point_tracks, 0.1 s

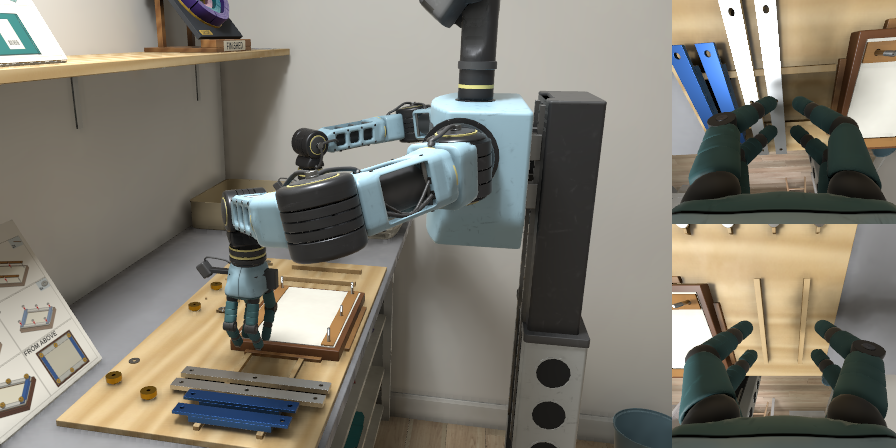R -61 23 1533, 0 96 28, 21 -28 94, 64, tips 19 -40 131, 19 40 131, -19 40 131, -19 -40 131. L -141 188 1061, 1 96 29, 28 -28 92, 15, tips 19 16 132, 19 -15 131, -19 -15 131, -19 15 131. Base. Camera 1403, 0 -96 -29
0: (309.4, 184.3, 1.499)
1: (305.6, 237.7, 1.494)
2: (314.1, 227.7, 1.572)
3: (0.019, -0.040, 0.131)
4: (0.019, 0.040, 0.131)
5: (-0.019, 0.040, 0.131)
6: (-0.019, -0.040, 0.131)
10: (247.7, 268.0, 1.026)
11: (255.3, 330.2, 1.078)
12: (246.8, 339.5, 1.045)
13: (0.019, 0.016, 0.132)
14: (0.019, -0.015, 0.131)
15: (-0.019, -0.015, 0.131)
16: (-0.019, 0.015, 0.131)
base: (0.000, 0.000, 0.000)

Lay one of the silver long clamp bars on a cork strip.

0: (309.4, 184.4, 1.500)
1: (305.6, 237.7, 1.494)
2: (314.1, 227.7, 1.573)
3: (0.019, -0.039, 0.131)
4: (0.019, 0.039, 0.131)
5: (-0.019, 0.041, 0.131)
6: (-0.019, -0.041, 0.131)
10: (243.3, 286.9, 1.025)
11: (249.7, 348.6, 1.076)
12: (242.4, 358.4, 1.043)
15: (-0.019, -0.016, 0.131)
16: (-0.019, 0.016, 0.132)
